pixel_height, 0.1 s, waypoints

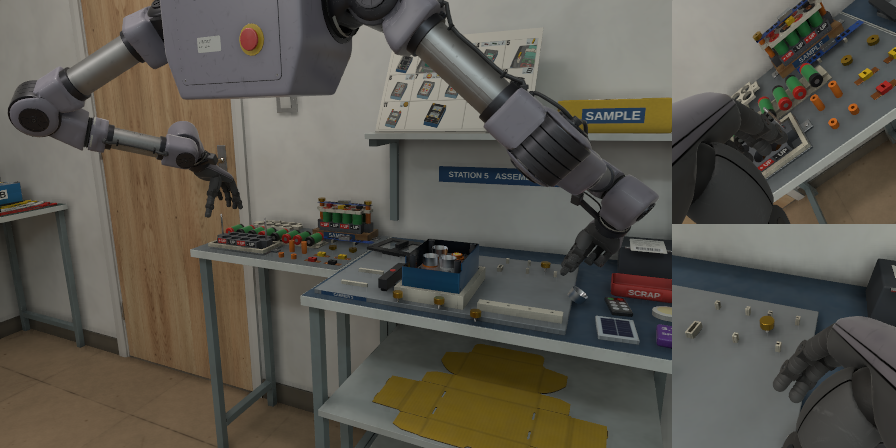R 501 370 1067, -47 87 18, 53 11 84, 48, tips 14 16 124, 23 79 126, 5 78 125, -11 40 66, -27 38 59. L -315 273 1350, 0 100 0, -48 0 -88, 96, tips 15 12 123, 26 -105 124, 5 -106 125, -16 -106 122, -40 -102 103. Base. Camera 451, -1 23 97, 100 3 0

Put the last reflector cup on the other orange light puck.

R580276061503515511499t500500500i500500500m500500501r500500500l500500499 L222208178t500500500 B500499500
